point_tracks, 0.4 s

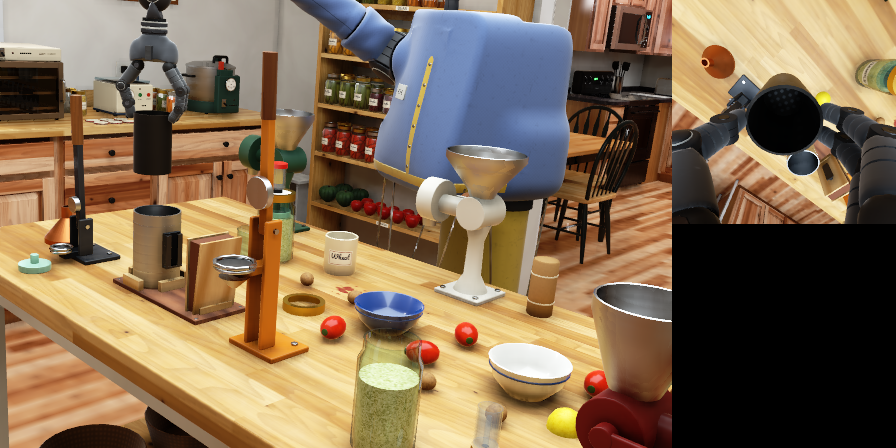R -428 -263 1830, -7 96 26, 100 8 -2, 80, tips 0 -53 176, 15 50 178, -15 50 178. Base. Camera 591, 8 -96 -25
0: (152.8, 58.3, 1.799)
1: (131.0, 108.8, 1.832)
2: (173.4, 112.2, 1.829)
3: (0.000, -0.053, 0.176)
4: (0.015, 0.050, 0.178)
5: (-0.015, 0.050, 0.178)
base: (0.000, 0.000, 0.000)

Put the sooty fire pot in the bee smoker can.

0: (156.6, 61.8, 1.709)
1: (136.7, 115.1, 1.741)
2: (174.7, 118.2, 1.739)
3: (0.000, -0.031, 0.173)
4: (0.015, 0.032, 0.176)
5: (-0.015, 0.033, 0.176)
